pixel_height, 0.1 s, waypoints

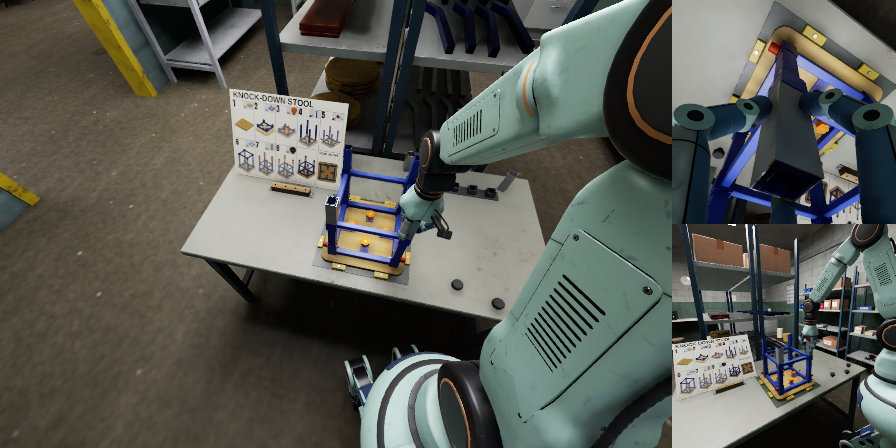R 192 544 344, 0 100 1, -98 0 21, 26, tips 0 -19 144, 20 11 145, -20 10 145. Base. Camera 783, 0 84 55, 100 0 0

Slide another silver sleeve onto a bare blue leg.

R409227239500500500486i499500500m501500500 B500500500
